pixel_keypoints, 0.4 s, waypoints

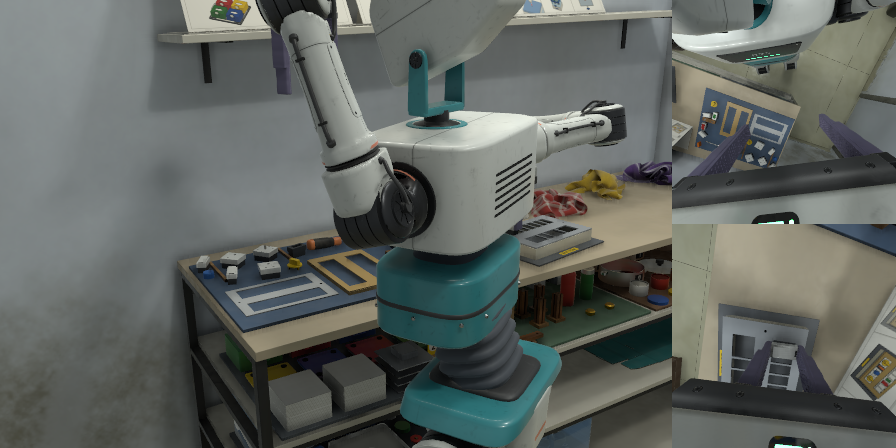R 474 -3 1780, 4 95 31, -59 -23 77, 46. L -49 -251 1160, 4 95 31, -56 28 -78, 128. Base. Camera 634, -4 -95 -31

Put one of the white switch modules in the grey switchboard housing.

R673440503679507505663500501 L468183500 B500500500
